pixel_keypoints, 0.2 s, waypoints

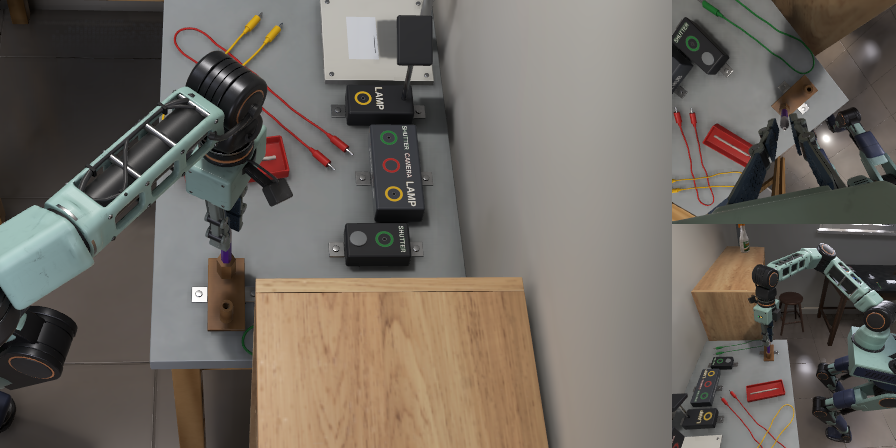R -141 4 1437, -8 52 85, -42 75 -50, 22. Camera 1356, 8 -52 -85

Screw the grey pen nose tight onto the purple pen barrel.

R389431503394498499386517507
